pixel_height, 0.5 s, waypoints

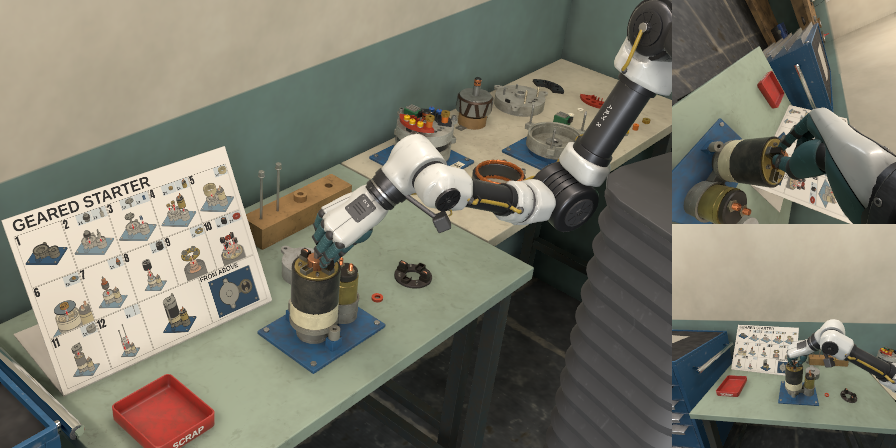R 35 923 1275, -36 89 27, -69 -6 -72, 0, tips 16 37 125, 16 58 126, 7 44 68, -10 41 61, -21 40 55. Base. Camera 1107, 3 56 83, 100 -5 0

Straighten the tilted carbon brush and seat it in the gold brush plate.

R330259183t501507498i501493498m500500500r500500500l500500500 B500500500
